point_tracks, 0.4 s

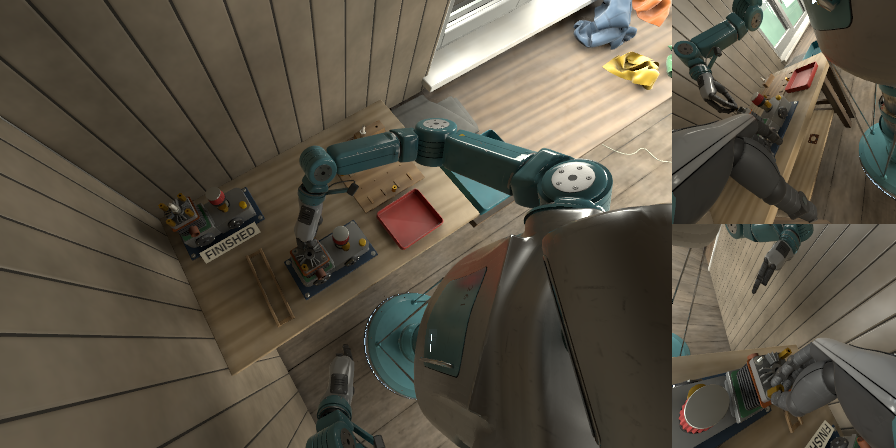R -62 35 832, 3 34 94, -40 86 -30, 5, tips 12 37 124, 24 54 125, 6 58 125. L 19 349 744, 3 35 94, -5 94 -35, 64, tips 15 7 124, 15 -100 125, 7 -44 75. Base. Camera 993, -3 -35 -94
0: (306.2, 220.5, 0.719)
1: (313.5, 232.3, 0.835)
2: (309.5, 240.4, 0.828)
3: (0.012, 0.037, 0.124)
4: (0.024, 0.054, 0.125)
5: (0.006, 0.058, 0.125)
10: (342.9, 376.1, 0.632)
11: (342.4, 390.5, 0.730)
12: (344.0, 351.4, 0.759)
13: (0.015, 0.007, 0.124)
14: (0.015, -0.100, 0.125)
15: (0.007, -0.044, 0.075)
base: (0.000, 0.000, 0.000)

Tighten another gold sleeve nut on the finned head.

0: (305.9, 220.2, 0.718)
1: (314.2, 234.3, 0.833)
2: (307.8, 238.3, 0.829)
3: (0.019, 0.057, 0.115)
4: (0.022, 0.045, 0.121)
5: (0.006, 0.046, 0.119)
10: (342.7, 376.1, 0.632)
11: (342.3, 390.7, 0.730)
12: (343.8, 351.4, 0.759)
14: (0.015, -0.101, 0.125)
